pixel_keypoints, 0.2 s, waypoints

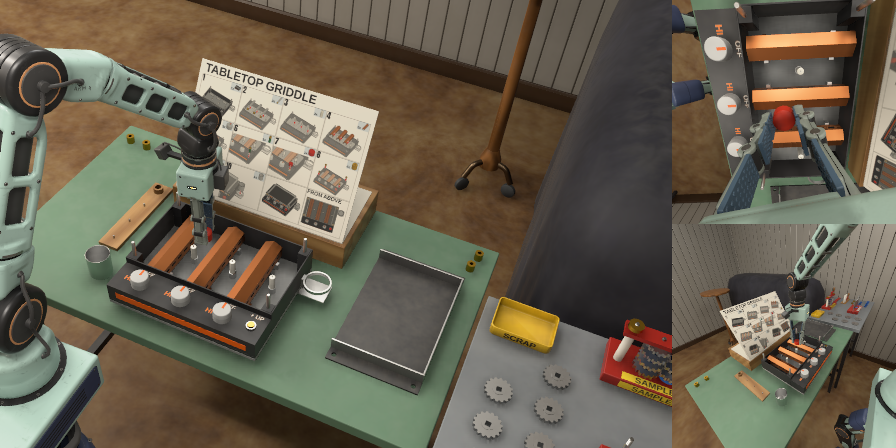R -265 9 1479, -8 71 70, 19 -68 71, 28. Base. Camera 1241, 8 -71 -70

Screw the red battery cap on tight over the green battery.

R380468474380547477385523475
